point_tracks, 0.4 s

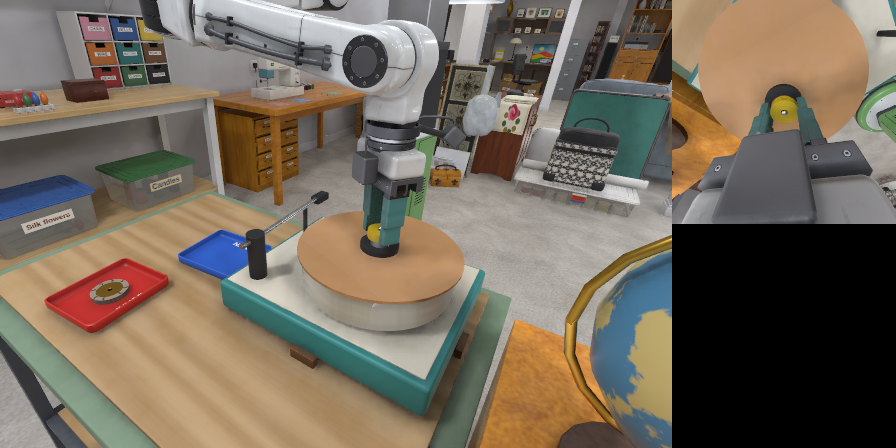R 65 7 510, -4 88 47, -41 -44 80, 37. Base. Camera 1208, 4 -88 -47
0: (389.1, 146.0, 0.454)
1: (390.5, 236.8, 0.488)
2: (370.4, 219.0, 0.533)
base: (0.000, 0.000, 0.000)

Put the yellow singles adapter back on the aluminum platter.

0: (389.0, 146.6, 0.454)
1: (393.8, 240.3, 0.481)
2: (367.7, 217.0, 0.540)
